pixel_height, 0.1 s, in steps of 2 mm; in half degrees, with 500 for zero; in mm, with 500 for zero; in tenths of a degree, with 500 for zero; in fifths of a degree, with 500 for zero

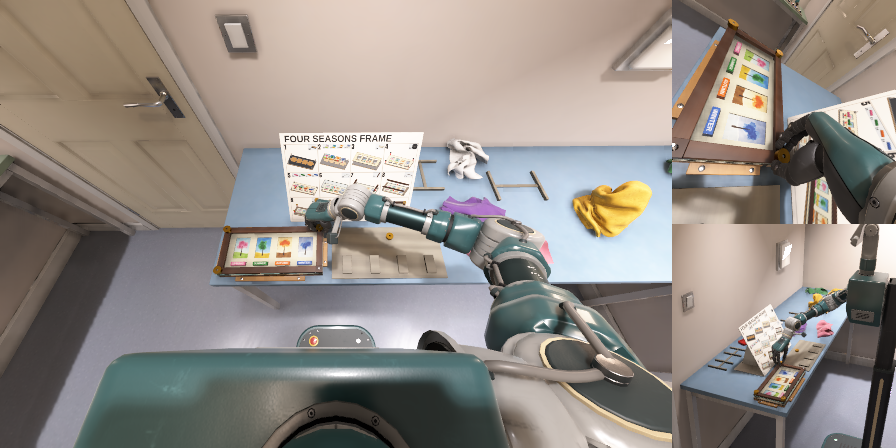R -56 662 336, 0 100 1, -92 0 38, 19, tips 16 30 125, 24 62 125, 5 66 126, -10 40 65, -22 39 59. Base. Head 0 62. Camera 1496, 0 88 47, 100 0 0

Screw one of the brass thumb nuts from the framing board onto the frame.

R319227416500500500497t499501500i500500500m500495499r500500501l501500501 B500500500
